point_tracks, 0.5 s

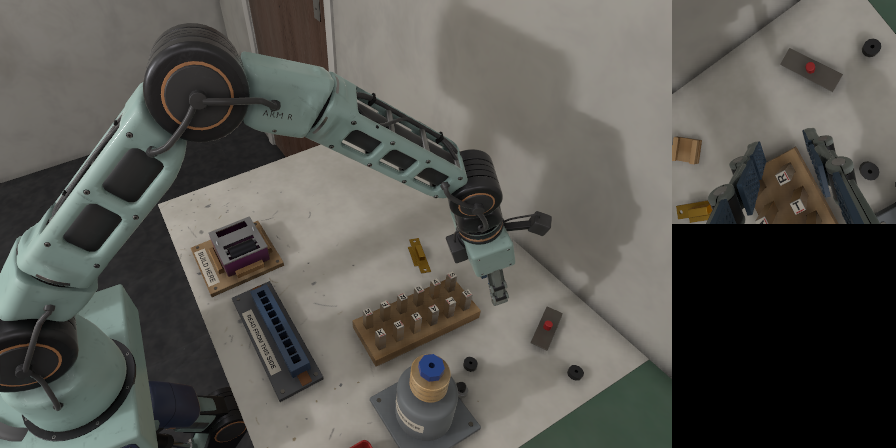R 271 101 814, 35 54 76, 19 76 -62, 44. Base. Camera 779, -6 -70 -71
0: (483.7, 246.4, 0.722)
1: (484.0, 266.1, 0.834)
2: (498.6, 297.1, 0.794)
base: (0.000, 0.000, 0.000)

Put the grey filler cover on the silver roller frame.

0: (541.4, 278.4, 0.720)
1: (534.3, 292.6, 0.833)
2: (560.1, 321.0, 0.791)
